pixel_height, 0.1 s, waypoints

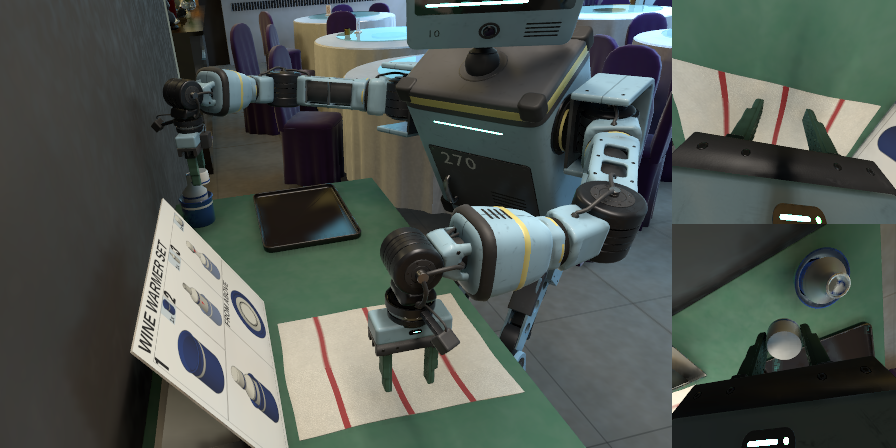R -372 458 1190, 0 100 0, -1 0 100, 45. L 78 563 574, -1 100 0, -98 -1 -21, 56. Base. Camera 621, -3 46 89, 100 6 0

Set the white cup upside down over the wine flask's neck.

R189158191500499499496 L407376059500500500500 B501500500
